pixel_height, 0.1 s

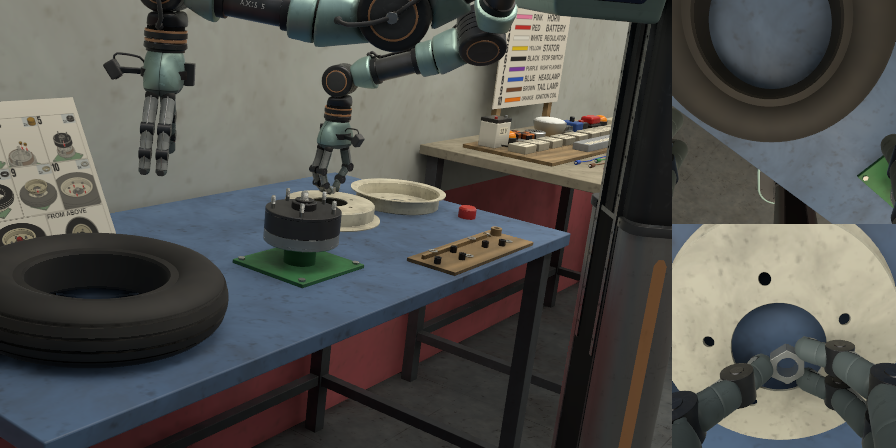R 31 454 1931, 0 100 0, -71 0 -70, 14, tips 0 -15 144, 12 15 146, -12 16 146. L -227 272 1263, 0 100 0, -3 0 100, 126, tips 0 75 145, 12 -74 147, -12 -74 147. Base. Camera 528, 2 27 96, 100 -9 0

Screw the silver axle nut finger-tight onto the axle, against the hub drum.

R330185073500500500486t500510496i500492498m500491497 L161152256500500500500 B496525501
